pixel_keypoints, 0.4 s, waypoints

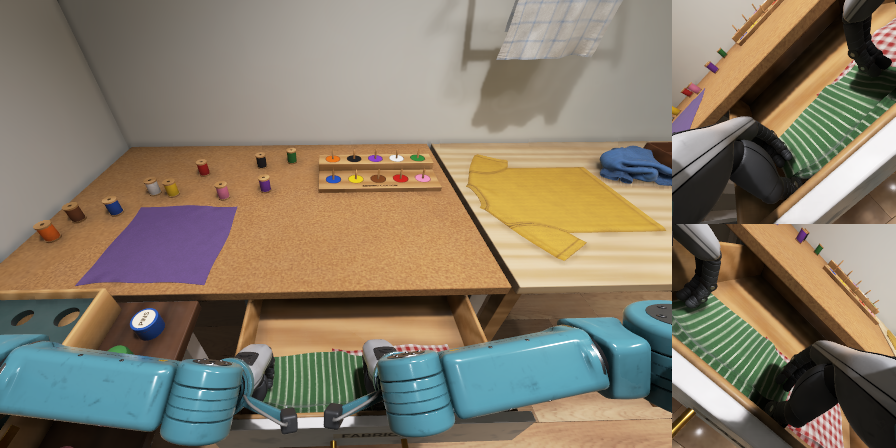R 64 280 499, 0 84 54, -2 -54 84, 27, tips 15 25 125, 22 68 125, 4 68 125. L -124 289 502, 0 84 54, 2 54 -84, 27, tips 15 -26 124, 21 -68 125, 4 -67 125. Base. Head 0 40. Camera 1261, 0 -76 -64

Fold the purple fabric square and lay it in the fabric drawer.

R542675491538762497535723489t500501500i500500500m500500500 L415684490424769495428732487t500499500i500500500m499499500 B500500500
